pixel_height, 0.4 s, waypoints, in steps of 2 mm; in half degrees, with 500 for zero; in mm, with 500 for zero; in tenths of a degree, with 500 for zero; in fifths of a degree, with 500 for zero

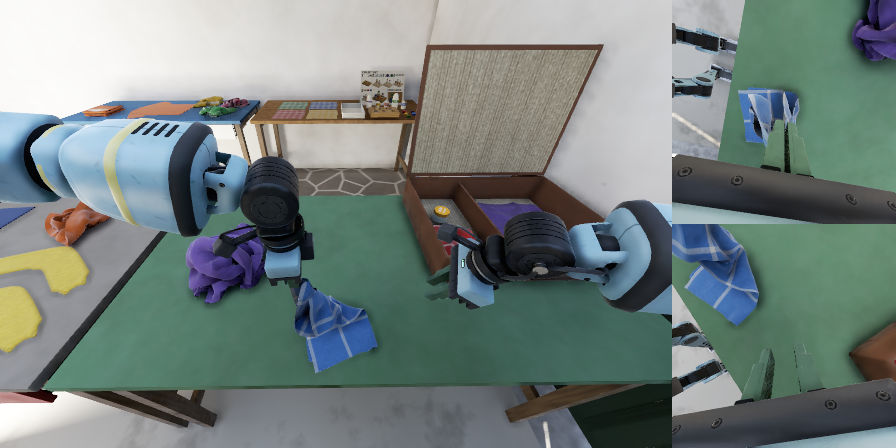R 205 416 267, -35 90 25, 36 -12 93, 25. L -81 368 255, 0 100 5, -10 -5 99, 2. Base. Head 0 41. Camera 1378, 0 66 75, 100 0 0

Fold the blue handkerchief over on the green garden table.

R432287481 L293279504500500500503 E500500
